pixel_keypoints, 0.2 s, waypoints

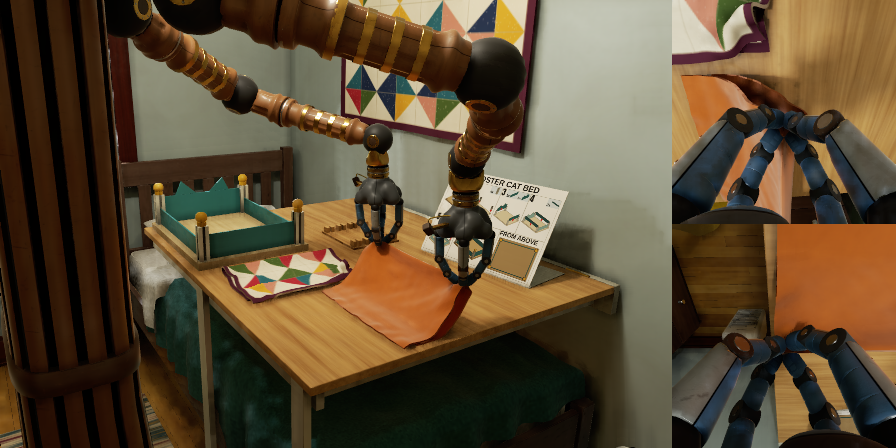R 299 126 1357, 4 95 32, 23 -32 92, 3, tips 0 -10 178, 16 0 178, -2 13 177, -13 -2 180. L 122 40 1631, 4 95 32, 23 -32 92, 5, tips 0 10 179, 12 1 179, 0 -14 178, -16 -1 178. Base. Camera 645, 2 -96 -29

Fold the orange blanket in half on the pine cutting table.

R627490494626565497626561492t500523483i464500474m501469477r538501471 L541446494543505493541508497t500474482i465499473m500534475r535501475 B500500500
